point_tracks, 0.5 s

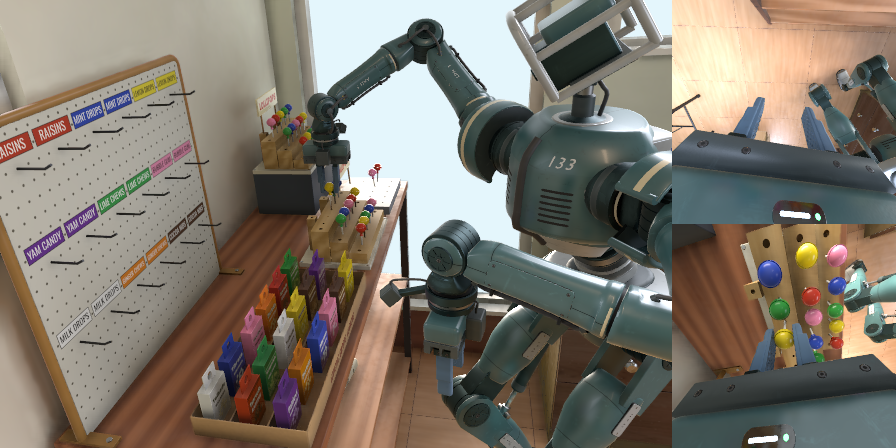R -16 -93 1400, 8 89 45, 97 4 -24, 24. L 169 218 803, 9 89 44, 42 -43 80, 53. Base. Camera 686, -9 -89 -44
0: (324.9, 141.9, 1.346)
1: (320.5, 186.5, 1.405)
2: (337.2, 186.8, 1.395)
10: (450.2, 303.4, 0.751)
11: (456.0, 355.5, 0.832)
12: (443.4, 387.7, 0.774)
base: (0.000, 0.000, 0.000)

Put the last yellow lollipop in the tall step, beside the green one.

0: (325.8, 146.2, 1.351)
1: (321.7, 190.4, 1.410)
2: (337.4, 190.9, 1.400)
